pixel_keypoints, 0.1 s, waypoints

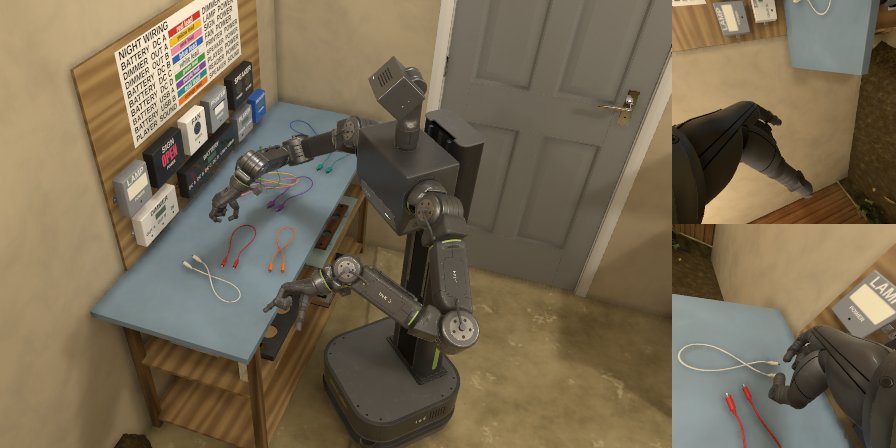R -340 -7 1847, -5 84 54, -93 15 -33, 10, tips 15 24 90, 15 55 91, 5 36 62, -8 34 55, -18 33 50. L -131 227 1460, -47 87 -17, 83 37 -42, 61, tips 13 11 103, 13 -89 104, 5 -37 62, -9 -33 56, -18 -33 51. Base. Camera 2120, 3 -77 -64

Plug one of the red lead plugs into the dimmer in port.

R387444501396494501383497500t500500500i500500500m500500500r500500500l500499501 L469573500459649500433627500t500500500i500500500m500500501r500500501l501500501 B500500500
